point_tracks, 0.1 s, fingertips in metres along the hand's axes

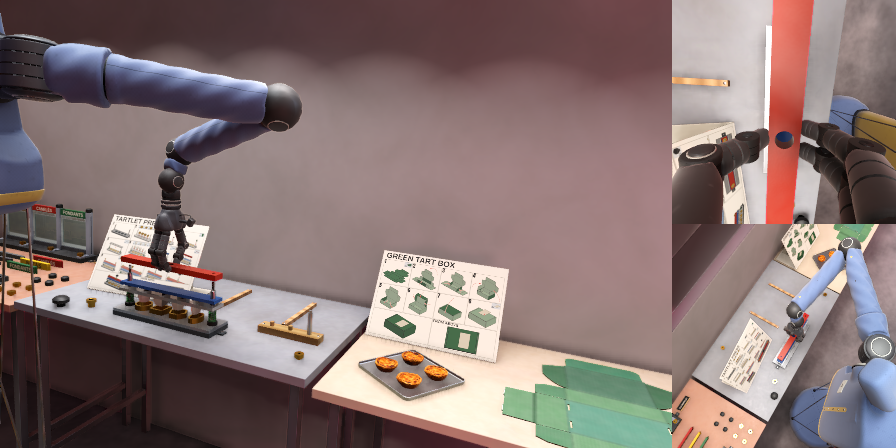R -527 126 1549, -7 98 17, -38 13 -92, 32, tips 0 -27 176, 15 27 178, -15 27 178. Base. Camera 1419, 7 -98 -17
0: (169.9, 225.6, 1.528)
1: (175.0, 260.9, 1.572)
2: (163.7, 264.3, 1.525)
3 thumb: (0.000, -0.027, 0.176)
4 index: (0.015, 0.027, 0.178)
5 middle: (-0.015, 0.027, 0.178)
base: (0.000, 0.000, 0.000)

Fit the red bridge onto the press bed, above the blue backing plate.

0: (169.8, 225.6, 1.528)
1: (173.3, 261.4, 1.565)
2: (165.3, 263.8, 1.531)
3 thumb: (0.000, -0.005, 0.168)
4 index: (0.015, 0.008, 0.172)
5 middle: (-0.015, 0.008, 0.172)
